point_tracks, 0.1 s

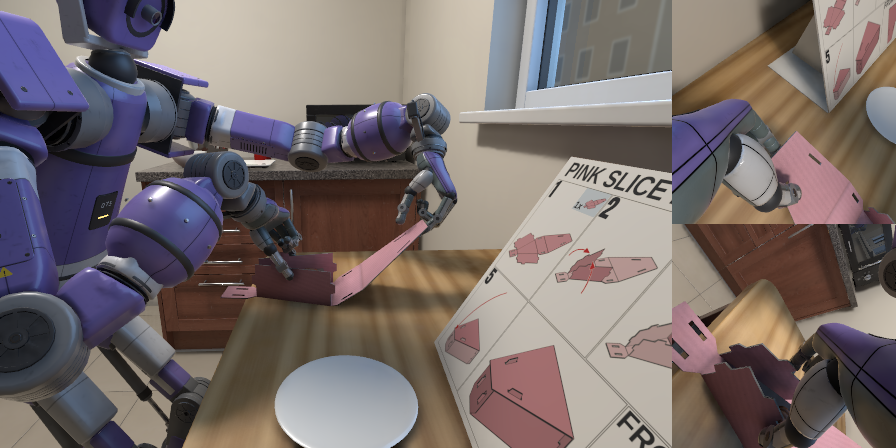R -82 73 693, 51 84 21, 4 -26 96, 41, tips 15 8 124, 15 85 125, 6 43 75, -9 31 73. L 136 -1 684, -60 80 -1, -74 -54 40, 12, tips 15 -28 125, 15 -66 126, 6 -44 74, -9 -31 73. Base. Camera 310, -1 -96 -26
0: (253.5, 207.5, 0.668)
1: (287.2, 269.6, 0.663)
2: (292.4, 257.4, 0.722)
3: (0.015, 0.008, 0.124)
4: (0.015, 0.085, 0.125)
5: (0.006, 0.043, 0.075)
6: (-0.009, 0.031, 0.073)
10: (450.1, 169.2, 0.686)
11: (403.2, 217.8, 0.691)
12: (417.9, 227.6, 0.678)
13: (0.015, -0.028, 0.125)
14: (0.015, -0.066, 0.126)
15: (0.006, -0.044, 0.074)
16: (-0.009, -0.031, 0.073)
base: (0.000, 0.000, 0.000)

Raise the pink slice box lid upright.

0: (253.5, 207.5, 0.668)
1: (287.2, 269.5, 0.664)
2: (292.3, 257.6, 0.722)
3: (0.015, 0.009, 0.124)
4: (0.015, 0.084, 0.126)
10: (444.4, 158.9, 0.673)
11: (395.7, 208.1, 0.690)
12: (409.1, 217.7, 0.673)
14: (0.015, -0.066, 0.125)
16: (-0.009, -0.032, 0.073)
